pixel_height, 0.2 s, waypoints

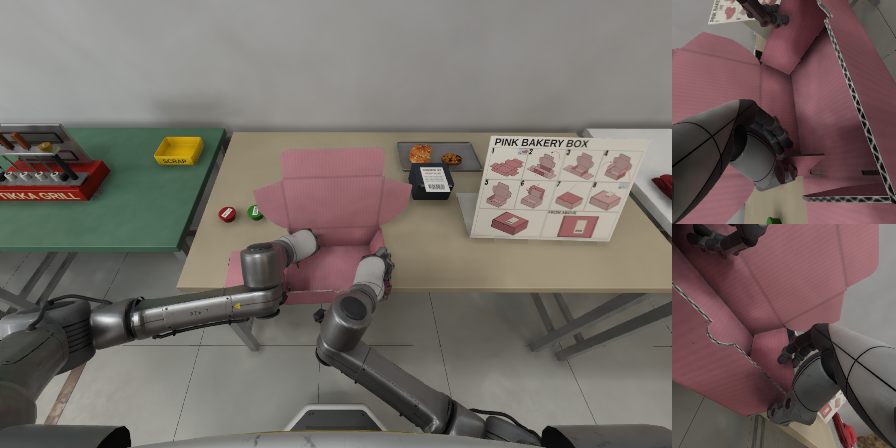R 117 655 338, 50 83 25, 9 -33 94, 64, tips 12 11 134, 27 87 135, 3 95 134, -11 44 70. L -103 670 434, -29 82 50, -86 2 -52, 24, tips 15 -30 134, 26 -71 135, 7 -70 135, -11 -44 70. Base. Head 0 52. Camera 731, 0 79 62, 100 0 0

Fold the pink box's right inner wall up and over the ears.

R381279070497499500485t500502500i499498500m504496501r500500500 L298249097499499497505t500503500i500498500m500497500r500500501 B500500500
